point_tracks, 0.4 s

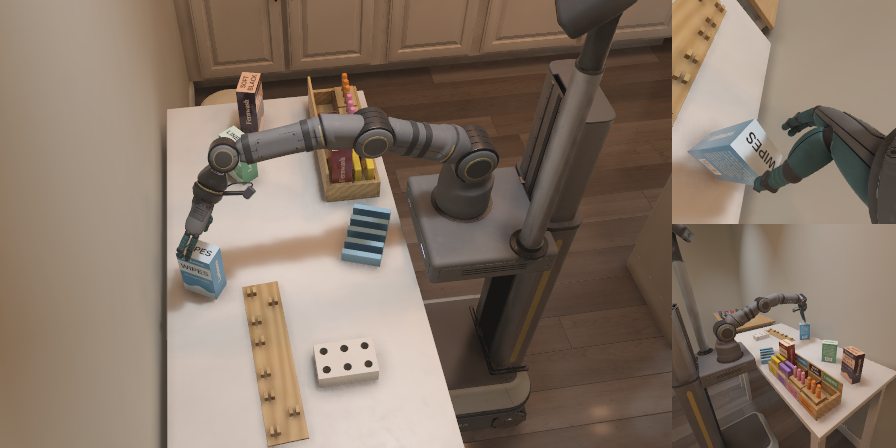R -309 39 1545, -25 55 80, -38 70 -60, 74, tips 13 -4 104, 18 82 105, 3 82 106. Base. Camera 1373, 1 -65 -76
0: (199.6, 210.4, 1.449)
1: (205.0, 225.9, 1.573)
2: (183.4, 256.6, 1.517)
3: (0.013, -0.004, 0.104)
4: (0.018, 0.082, 0.105)
5: (0.003, 0.082, 0.106)
base: (0.000, 0.000, 0.000)

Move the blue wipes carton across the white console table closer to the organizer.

0: (201.0, 214.4, 1.459)
1: (206.2, 229.5, 1.583)
2: (185.0, 260.2, 1.527)
4: (0.018, 0.082, 0.106)
5: (0.003, 0.082, 0.105)
